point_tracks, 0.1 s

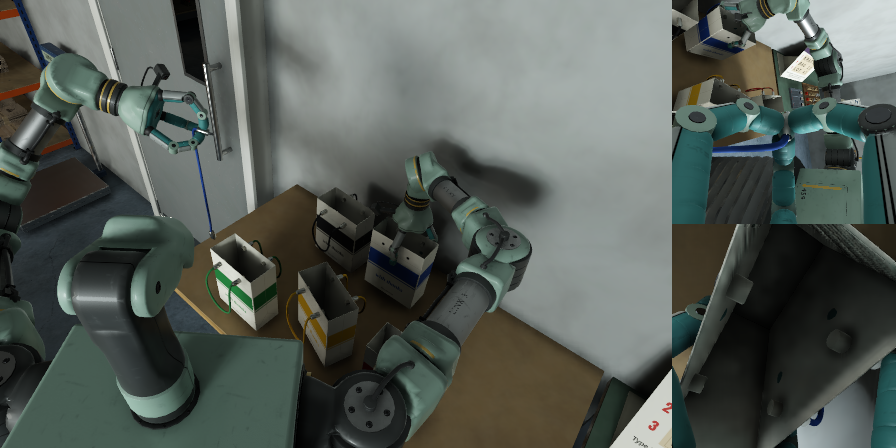R 178 62 1089, -6 74 67, 63 -50 59, 79, tips 0 -56 147, 37 24 146, -35 24 146. L -242 -171 796, 92 32 24, 40 -72 -57, 6, tips 0 12 132, 8 -4 132, -10 -6 132. Base. Camera 1801, 6 -73 -68
0: (413.2, 211.7, 1.009)
1: (394.0, 257.8, 1.060)
2: (414.9, 237.1, 1.119)
3: (0.000, -0.056, 0.147)
4: (0.037, 0.024, 0.146)
5: (-0.035, 0.024, 0.146)
10: (139.4, 106.5, 0.768)
11: (207.0, 125.5, 0.789)
12: (203.8, 137.3, 0.804)
13: (0.000, 0.012, 0.132)
14: (0.008, -0.004, 0.132)
15: (-0.010, -0.006, 0.132)
base: (0.000, 0.000, 0.000)

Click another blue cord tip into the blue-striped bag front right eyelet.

0: (418.2, 189.3, 0.963)
1: (399.8, 236.8, 1.019)
2: (417.8, 219.7, 1.068)
3: (0.000, -0.043, 0.147)
4: (0.034, 0.017, 0.145)
5: (-0.031, 0.015, 0.145)
10: (139.2, 106.5, 0.767)
11: (206.9, 125.2, 0.788)
12: (203.6, 137.6, 0.804)
13: (0.000, -0.005, 0.118)
14: (-0.015, 0.008, 0.109)
15: (0.012, 0.007, 0.111)
